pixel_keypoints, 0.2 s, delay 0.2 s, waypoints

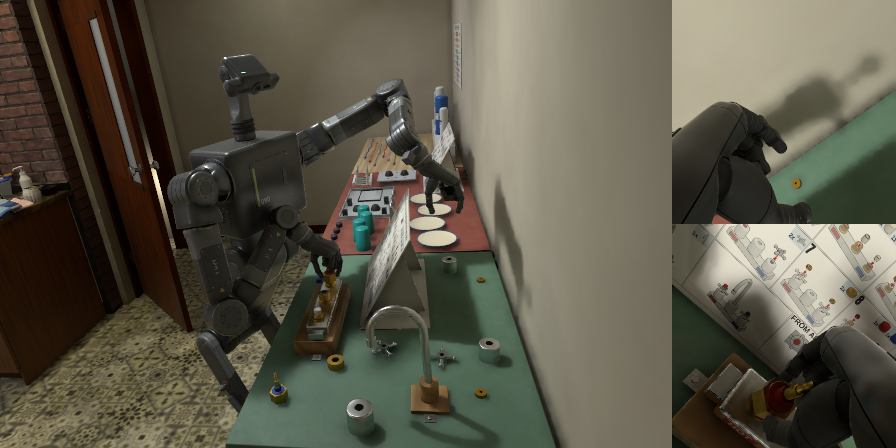R -20 146 1379, 11 92 37, 99 -10 -4, 19, tips 13 24 124, 15 70 126, 6 45 63, -10 43 56, -22 42 51. L 296 -40 1262, 10 93 36, -97 2 23, 35, tips 15 -13 125, 15 -81 126, 6 -43 74, -10 -40 66, -21 -39 59. Base. Camera 747, -11 -92 -36

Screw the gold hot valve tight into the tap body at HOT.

R487517501485575495500569506t501493500i500507500m500499502r501499500l501499500 L606412500595477500619476499t500500500i500500500m500500500r500500500l500500500 B500500500
